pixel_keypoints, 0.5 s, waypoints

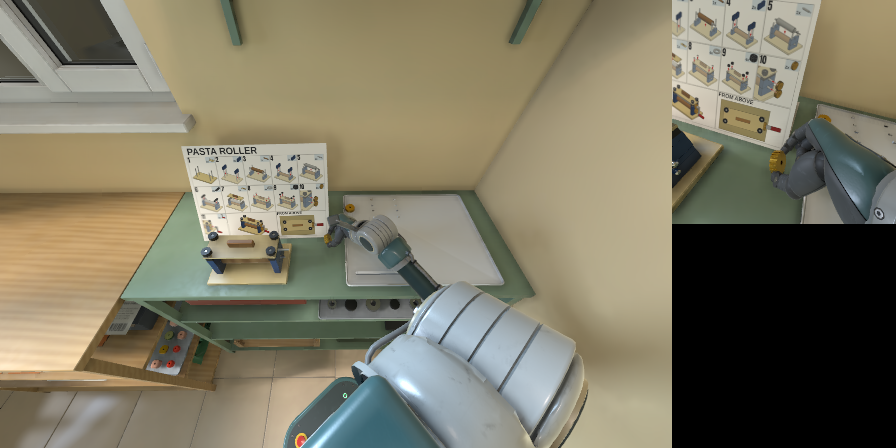R -18 46 701, -51 55 66, -1 -77 64, 14, tips 15 27 124, 16 67 125, 6 45 63, -10 43 56, -22 42 51. Base. Head -39 50. Camera 619, 0 -64 -77

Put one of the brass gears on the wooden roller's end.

R494518458461544430462535419t503517496i502484495m500500500r500500500l500500500
